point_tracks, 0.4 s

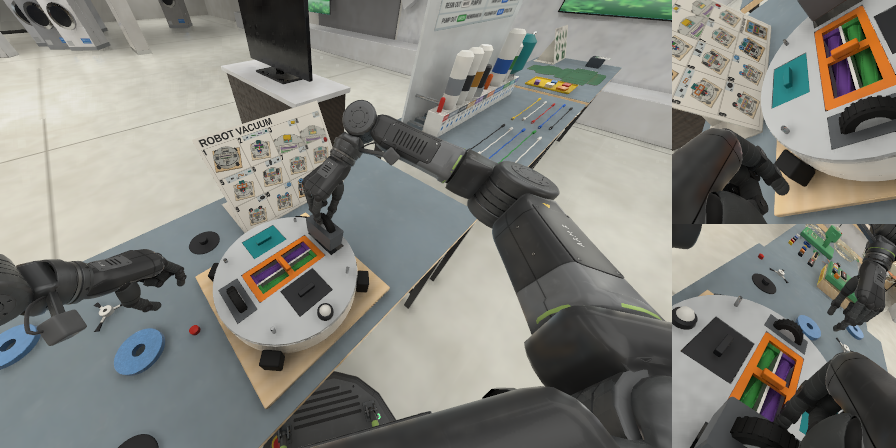R -28 -16 536, -7 73 68, -74 41 -53, 5, tips 15 33 124, 16 60 126, 7 46 63, -10 43 56, -22 42 51. L -335 136 445, -1 66 75, -45 67 -59, 24, tips 15 -20 124, 15 -74 125, 6 -43 74, -10 -40 66, -22 -39 60. Base. Head -11 46. Camera 1380, 1 -67 -75
0: (325.6, 172.1, 0.454)
1: (327.2, 214.4, 0.542)
2: (319.2, 218.6, 0.529)
3: (0.015, 0.033, 0.124)
4: (0.016, 0.060, 0.126)
5: (0.007, 0.046, 0.063)
6: (-0.010, 0.043, 0.056)
7: (-0.022, 0.042, 0.051)
10: (124.3, 259.2, 0.355)
11: (156.4, 301.3, 0.432)
12: (176.2, 282.6, 0.458)
13: (0.015, -0.020, 0.124)
14: (0.015, -0.074, 0.125)
15: (0.006, -0.043, 0.074)
16: (-0.010, -0.040, 0.066)
17: (-0.022, -0.039, 0.060)
base: (0.000, 0.000, 0.000)
head: (-0.201, 0.800)

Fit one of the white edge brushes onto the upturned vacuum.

0: (325.7, 171.9, 0.454)
1: (326.6, 214.7, 0.541)
2: (320.1, 218.0, 0.530)
3: (0.018, 0.055, 0.116)
4: (0.020, 0.038, 0.116)
5: (0.007, 0.046, 0.062)
6: (-0.010, 0.043, 0.055)
7: (-0.021, 0.041, 0.051)
10: (82.0, 265.9, 0.376)
11: (123.3, 306.2, 0.451)
12: (136.4, 285.8, 0.480)
14: (0.015, -0.073, 0.125)
15: (0.005, -0.043, 0.074)
17: (-0.021, -0.039, 0.060)
